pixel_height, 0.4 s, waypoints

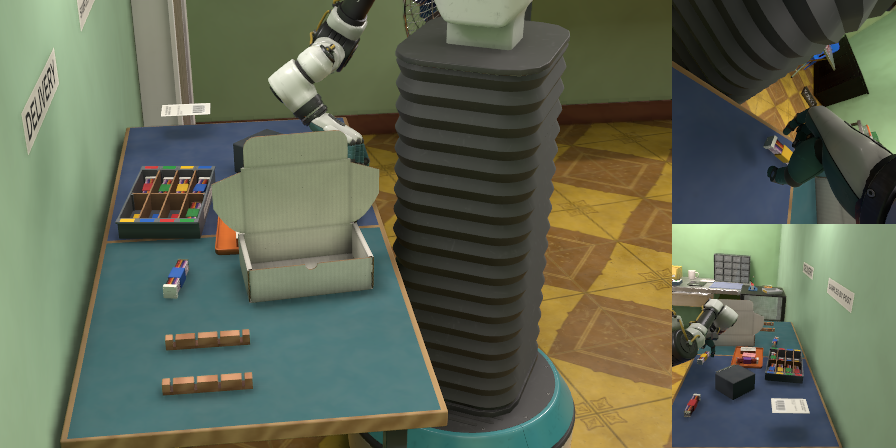R 12 823 1813, 1 97 -26, 100 -3 -7, 38, tips 15 11 124, 15 83 125, 6 44 74, -10 40 66, -21 39 59. Base. Camera 881, 0 46 89, 100 1 0

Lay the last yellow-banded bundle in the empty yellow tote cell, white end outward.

R355178058500500500500t500499500m500500499r500500500l499500500 B500500500
